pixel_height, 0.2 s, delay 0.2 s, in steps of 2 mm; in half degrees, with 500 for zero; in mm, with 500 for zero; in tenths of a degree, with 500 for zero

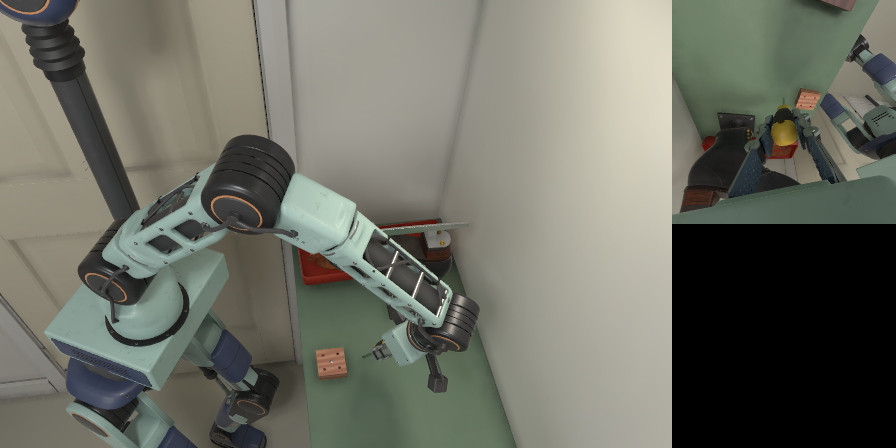R 98 947 503, -24 91 34, -82 0 -57, 32. Base. Camera 1891, 0 76 65, 100 0 0

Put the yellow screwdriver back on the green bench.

R395366453497500498469 B500500500
